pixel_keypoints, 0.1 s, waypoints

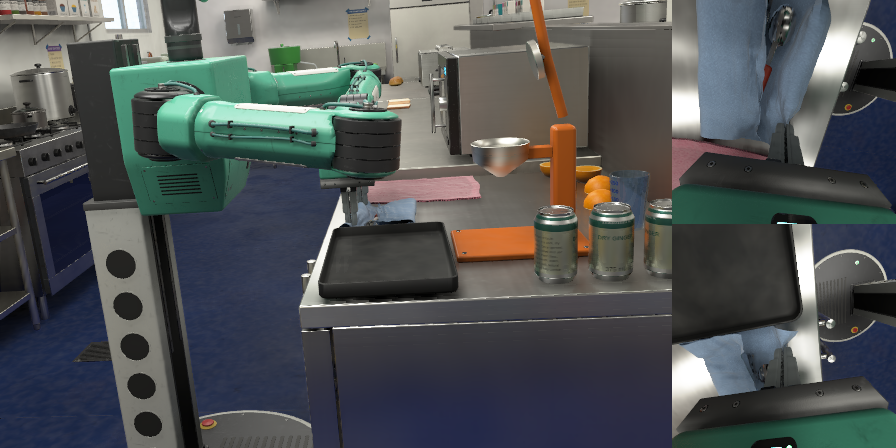R 32 -10 1466, 9 96 27, -99 6 11, 2. L 62 -57 1627, 8 96 25, -99 6 12, 1. Base. Camera 408, -8 -96 -26

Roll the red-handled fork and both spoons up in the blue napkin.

R524369488532454488525455488 L533357491534435491540434491 B499499500
